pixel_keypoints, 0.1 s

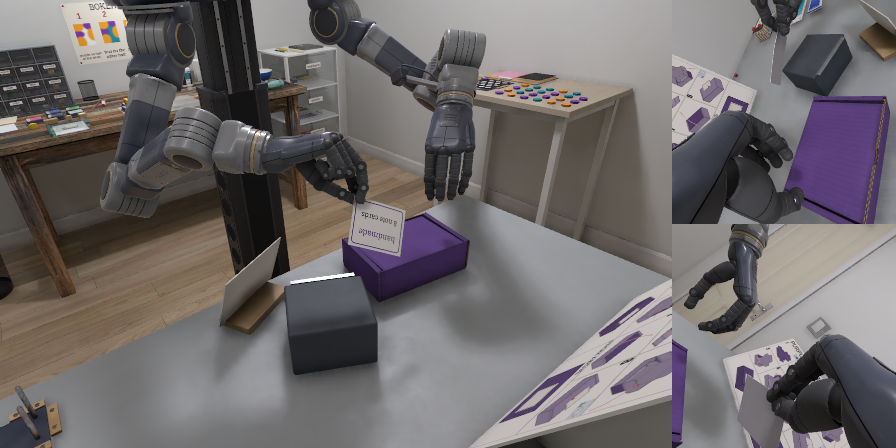R 30 -41 606, 67 73 13, 74 -65 -18, 0, tips 13 41 124, 23 45 124, 5 48 124, -10 43 56, -22 42 51. L 175 -64 745, 4 87 49, 31 -48 82, 30, tips 15 -24 124, 21 -69 125, 4 -69 125, -12 -70 121, -28 -72 109. Base. Camera 473, -5 -87 -50

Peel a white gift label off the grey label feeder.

R474357537525454537534441542t499513495i498495498m500491496r499500500l501500500 L604343501600435503597454497t500500500r500499500l500500500 B500500500
